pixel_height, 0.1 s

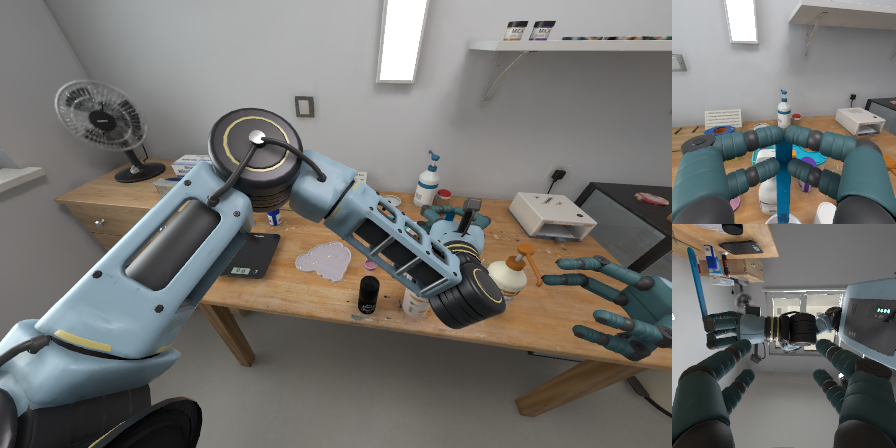R 329 272 175, -97 0 22, -22 0 -97, 66, tips 19 -41 131, 19 41 131, -19 41 131, -19 -42 131. L 236 278 376, 32 9 94, 95 0 -32, 0, tips 19 7 108, 19 -8 107, -19 -12 109, -19 11 108. Base. Head 23 39. Camera 618, 0 63 78, 100 0 0

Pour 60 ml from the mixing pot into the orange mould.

R575295347500500500501t500499500r500500500 L449213340t500496497i500507496m500507495r500493495 B500500500 E500500
